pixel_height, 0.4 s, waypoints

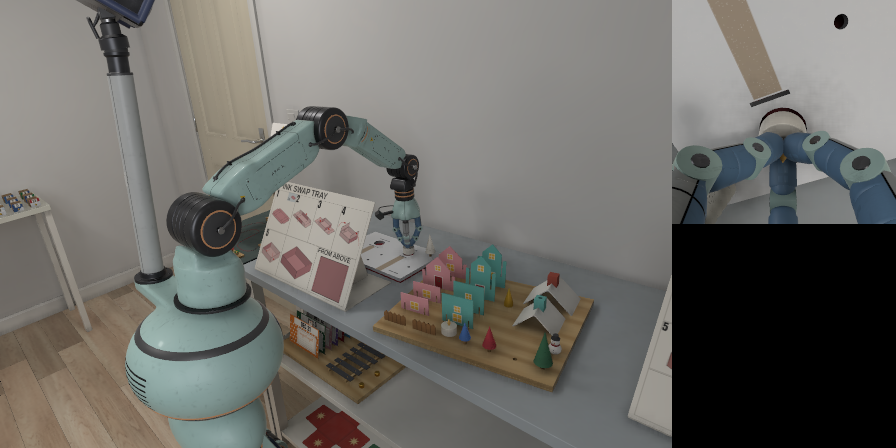R 160 648 1382, 1 100 0, 17 0 99, 2, tips 0 -9 147, 7 4 147, -9 4 147. Base. Camera 701, -4 38 93, 99 10 0

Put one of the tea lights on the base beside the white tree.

R407245041500500500498t500508496i490494493m511493493 B500500500
